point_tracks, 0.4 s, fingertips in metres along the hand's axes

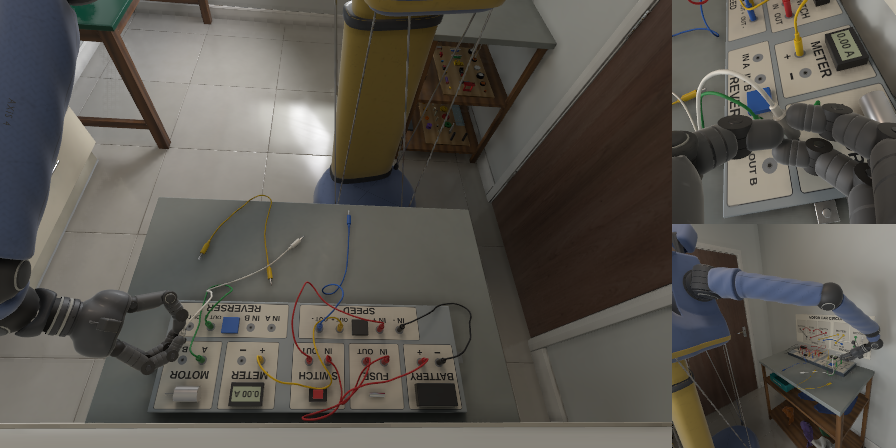R -298 215 655, 71 35 61, -21 93 -30, 0, tips 0 -12 158, 15 11 160, -15 1 158. Base. Camera 793, 8 -51 -86
0: (112.6, 323.2, 0.582)
1: (183.2, 328.5, 0.658)
2: (179.6, 339.1, 0.652)
3 thumb: (0.000, -0.012, 0.158)
4 index: (0.015, 0.011, 0.160)
5 middle: (-0.015, 0.001, 0.158)
base: (0.000, 0.000, 0.000)

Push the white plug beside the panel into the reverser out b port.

0: (114.9, 320.2, 0.589)
1: (184.4, 325.8, 0.665)
2: (180.9, 336.3, 0.659)
3 thumb: (0.000, -0.006, 0.155)
4 index: (0.015, 0.004, 0.157)
5 middle: (-0.015, 0.000, 0.157)
